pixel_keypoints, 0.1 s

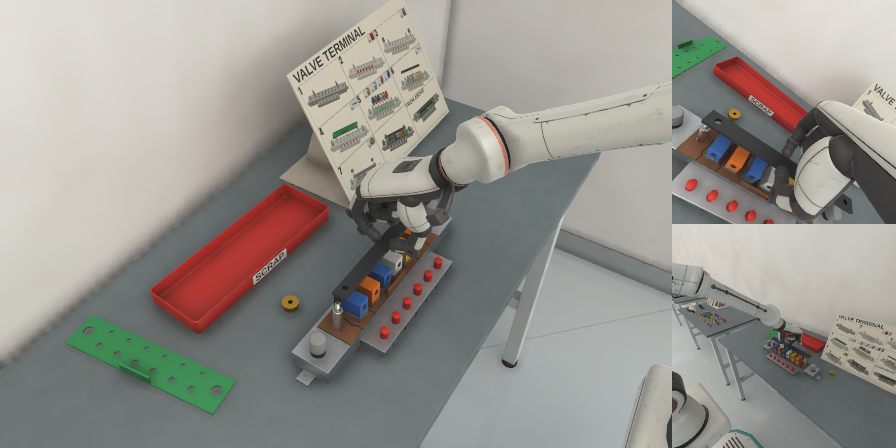R 83 34 1069, -2 71 71, -82 -41 39, 7, tips 25 46 155, 26 85 157, 9 64 89, -14 60 80, -31 59 73. Base. Camera 1695, -1 -72 -69

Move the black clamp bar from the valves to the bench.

R575428522573511522563503519t502513494i502486493m500500500r500500500l501500500 B500500500
